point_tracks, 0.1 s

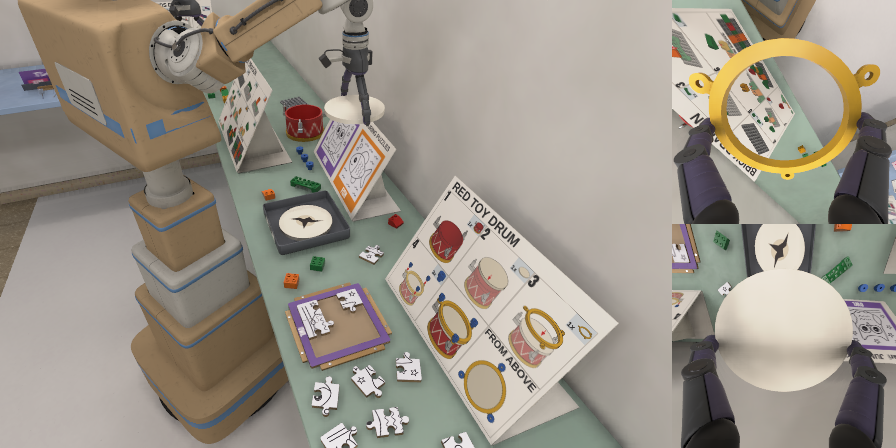R 46 -291 1067, 2 78 63, -32 -59 74, 126, tips 0 -81 142, 0 80 143. L -464 -578 1399, 2 78 63, -99 -7 11, 126, tips 0 87 138, 0 -85 140. Base. Camera 765, -2 -78 -63
0: (354.3, 57.2, 0.992)
1: (364.4, 118.4, 1.013)
2: (343.9, 95.5, 1.121)
3: (0.000, -0.081, 0.142)
4: (0.000, 0.080, 0.143)
10: (184.3, 5.8, 1.323)
11: (171.8, 45.6, 1.407)
12: (214.5, 46.6, 1.391)
13: (0.000, 0.087, 0.138)
14: (0.000, -0.085, 0.140)
base: (0.000, 0.000, 0.000)

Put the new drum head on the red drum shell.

0: (354.2, 56.8, 0.993)
1: (364.4, 118.0, 1.014)
2: (343.8, 95.3, 1.123)
3: (0.000, -0.068, 0.147)
4: (0.000, 0.061, 0.150)
10: (184.5, 5.9, 1.325)
11: (172.0, 45.6, 1.409)
12: (214.6, 46.6, 1.392)
13: (0.000, 0.074, 0.144)
14: (0.000, -0.069, 0.146)
base: (0.027, 0.055, 0.022)
